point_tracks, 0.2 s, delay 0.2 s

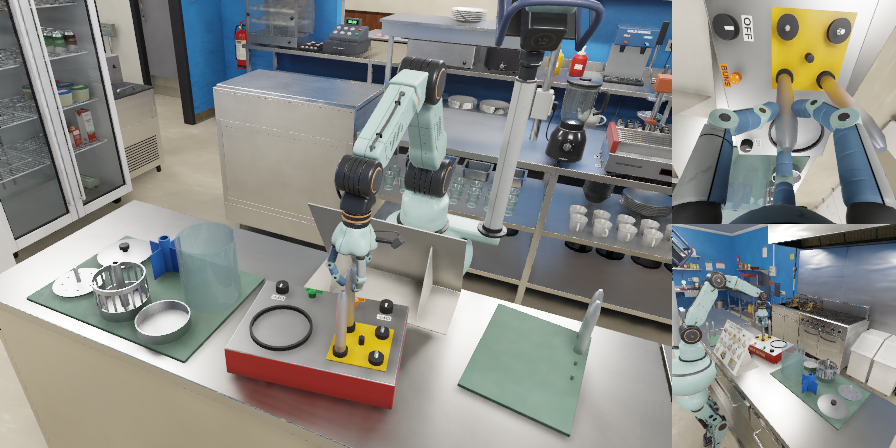R 34 125 1034, -4 87 49, -65 35 -67, 17, tips 0 -14 145, 15 8 146, -16 9 146. Base. Camera 852, 3 -86 -50
0: (354.0, 233.2, 0.975)
1: (356.0, 276.6, 1.047)
2: (345.2, 283.9, 1.022)
3: (0.000, -0.014, 0.145)
4: (0.015, 0.008, 0.146)
5: (-0.016, 0.009, 0.146)
base: (0.000, 0.000, 0.000)

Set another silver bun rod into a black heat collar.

0: (354.6, 234.6, 0.972)
1: (356.0, 281.7, 1.032)
2: (345.8, 280.7, 1.034)
3: (0.000, 0.005, 0.135)
4: (-0.011, -0.004, 0.129)
5: (0.009, -0.005, 0.130)
